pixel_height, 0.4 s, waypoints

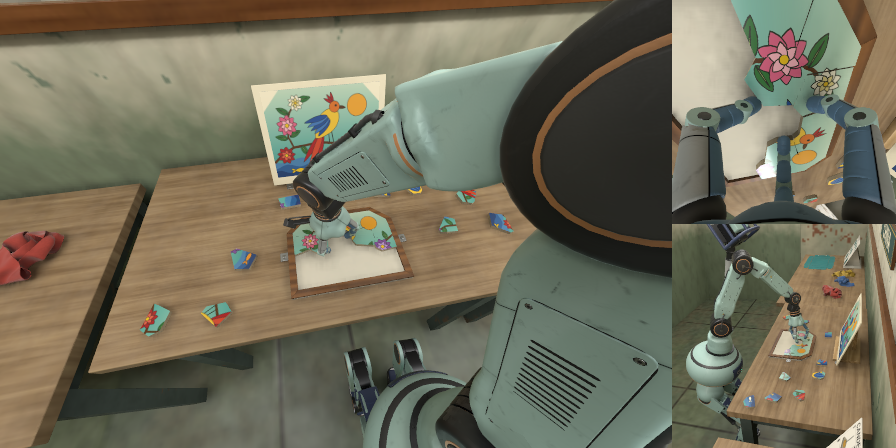R -8 530 330, 7 98 17, 38 -19 91, 59, tips 0 -37 146, 33 18 146, -33 19 146. Base. Head -10 55. Camera 561, 0 82 57, 100 0 0

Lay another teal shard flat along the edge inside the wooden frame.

R329234049500498499506t500496501i502502500m497502500 E500500
